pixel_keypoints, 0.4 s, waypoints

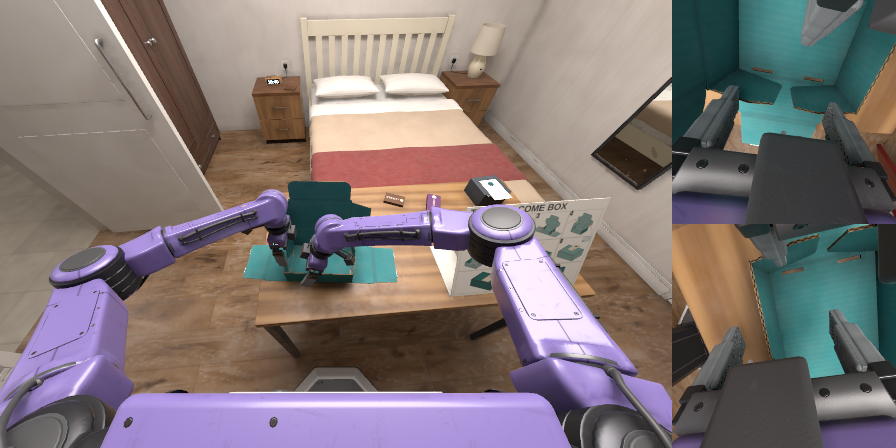R -88 138 707, -37 56 74, 4 -79 62, 94. L -165 82 738, 0 60 80, -4 80 -60, 94. Base. Head 0 52. Camera 716, 0 -62 -79

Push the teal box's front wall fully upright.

R501526453491570490492542447 L442507518447556525452523503 B500500500 E500500
